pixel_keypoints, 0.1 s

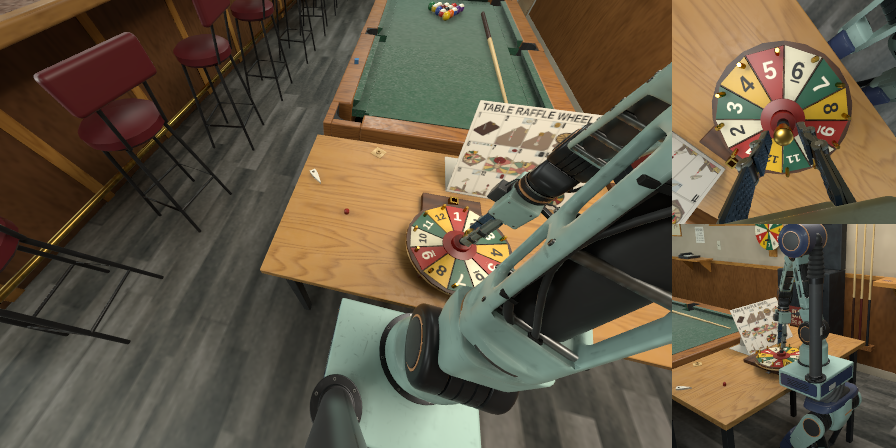R 364 22 590, -7 46 88, -67 64 -39, 46. Base. Camera 660, 0 -52 -86

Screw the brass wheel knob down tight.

R666472504641498499631523500 B500500500
